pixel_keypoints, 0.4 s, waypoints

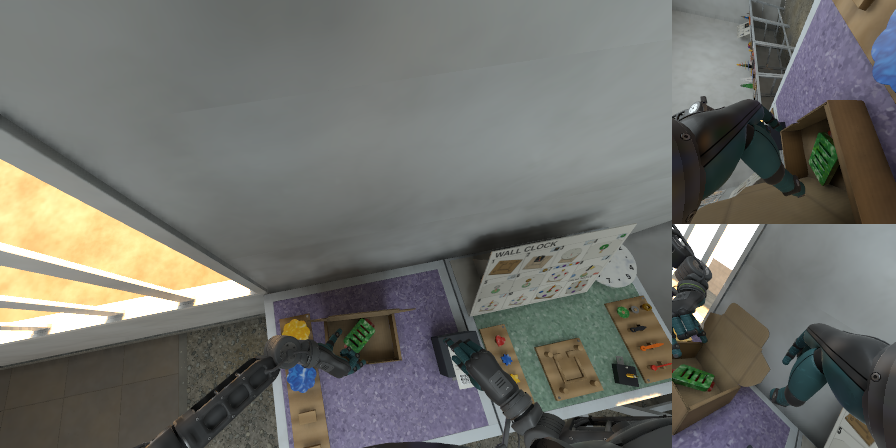R 283 310 693, -33 -12 94, -47 -84 -28, 28, tips 15 17 124, 15 77 125, 6 43 75, -10 40 66. L 41 352 809, 57 -18 80, -63 -73 28, 62, tips 15 6 124, 15 -99 125, 7 -43 74, -10 -40 66. Base. Head -11 69. Camera 989, 0 -36 -93

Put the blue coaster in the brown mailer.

R656735501617696499611679502t500500500i500500500m500500500r500500500 L428770481453707486471753478t500507498i500493498m500500500r500500499 B500500500
